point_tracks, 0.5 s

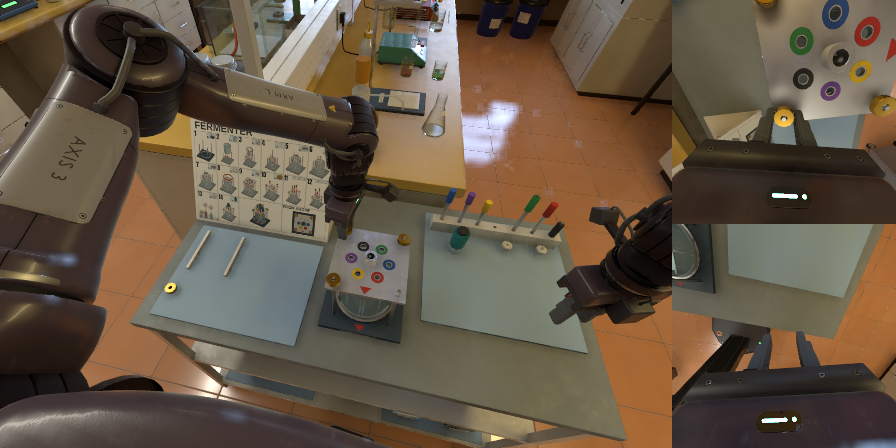R 377 145 497, 0 63 78, 100 -6 4, 34. L 22 11 709, 1 63 78, -42 71 -57, 27. Base. Camera 751, 0 -63 -78
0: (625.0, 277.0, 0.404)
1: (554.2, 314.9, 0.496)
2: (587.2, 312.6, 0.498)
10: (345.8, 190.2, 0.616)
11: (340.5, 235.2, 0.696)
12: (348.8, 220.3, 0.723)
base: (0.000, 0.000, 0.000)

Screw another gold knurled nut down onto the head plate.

10: (346.5, 190.3, 0.616)
11: (341.0, 228.8, 0.707)
12: (349.2, 226.5, 0.711)
